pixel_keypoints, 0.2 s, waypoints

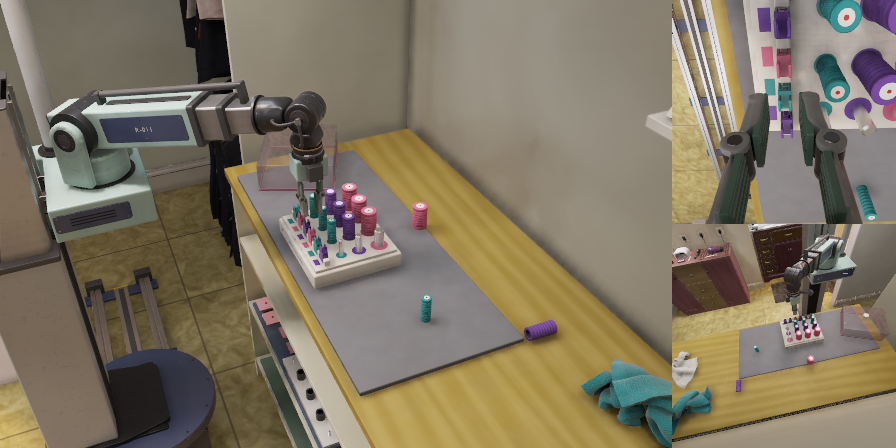R -55 -38 1523, 3 82 57, 93 -24 29, 21. Base. Camera 1854, -3 -82 -57

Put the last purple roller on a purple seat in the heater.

R472403499466477500483471499 B500474500
